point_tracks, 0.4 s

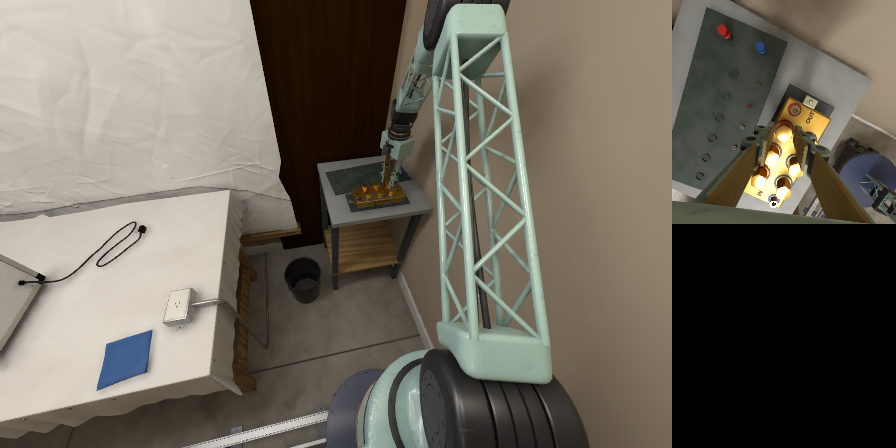R 255 -210 1180, 0 64 77, 51 66 -55, 38. Camera 859, 0 -64 -77
0: (392.2, 158.8, 1.088)
1: (383.9, 176.4, 1.196)
2: (391.5, 183.1, 1.164)

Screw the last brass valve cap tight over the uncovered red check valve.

0: (392.2, 158.8, 1.088)
1: (385.3, 177.2, 1.193)
2: (390.0, 182.4, 1.168)
